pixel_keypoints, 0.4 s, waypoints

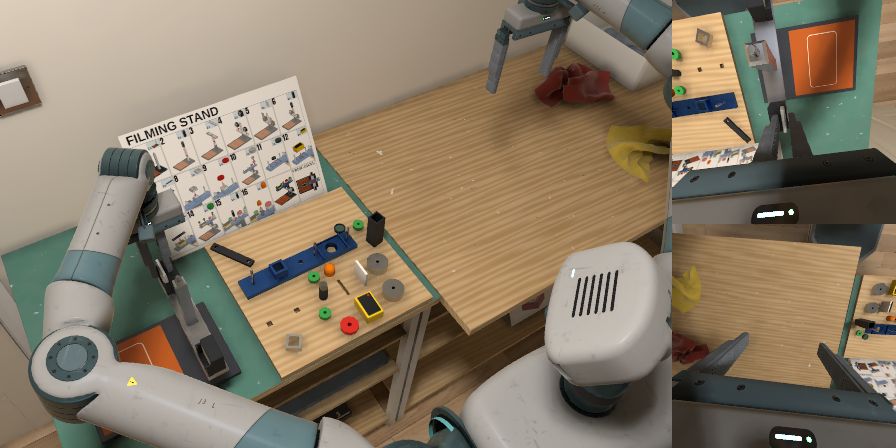R 385 -308 1283, -2 65 76, -90 33 -30, 128. L -336 82 1165, -2 64 76, -86 39 -35, 18. Camera 1123, 2 -64 -76

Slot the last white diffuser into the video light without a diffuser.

R696204500708267500652294500 L331480485334549486353536486
